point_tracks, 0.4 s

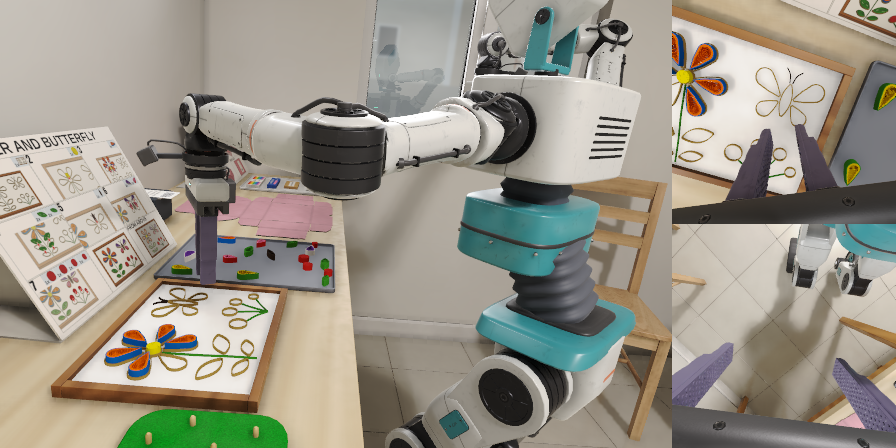R 376 -207 1159, -9 96 28, -75 12 -65, 128. L -221 81 724, -9 96 28, -44 -29 85, 30. Base. Camera 370, 9 -96 -28
0: (481.8, 101.0, 1.125)
1: (487.7, 146.6, 1.207)
2: (458.1, 146.9, 1.111)
10: (204.9, 202.2, 0.691)
11: (202.3, 265.4, 0.745)
12: (207.5, 276.7, 0.703)
base: (0.000, 0.000, 0.000)

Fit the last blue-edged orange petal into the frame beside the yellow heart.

0: (481.8, 101.1, 1.125)
1: (487.8, 146.8, 1.207)
2: (458.1, 147.0, 1.111)
10: (216.0, 185.9, 0.801)
11: (214.1, 241.8, 0.857)
12: (217.4, 250.5, 0.813)
